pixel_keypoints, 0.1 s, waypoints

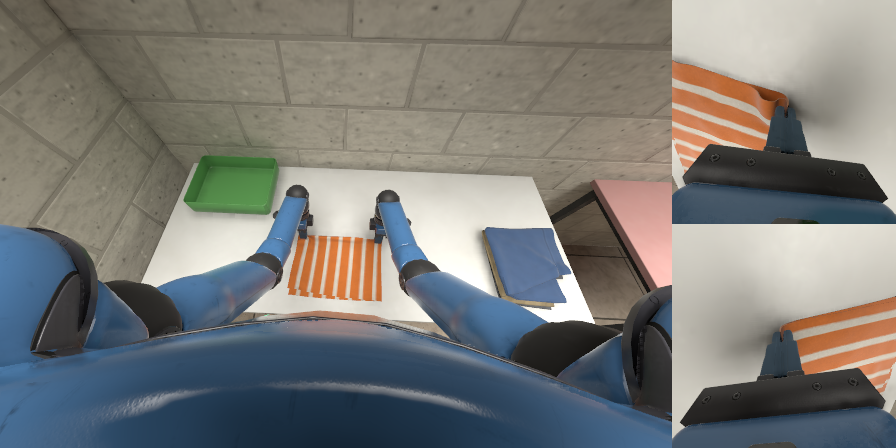R 174 65 970, -1 65 76, -6 76 -65, 3. L -136 46 980, -1 64 76, 6 -76 64, 3. Base. Head 5 62. Camera 914, 0 -47 -88

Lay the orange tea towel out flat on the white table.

R545492503541517507541526498 L464485504467510507466519498 B500500500 E499500
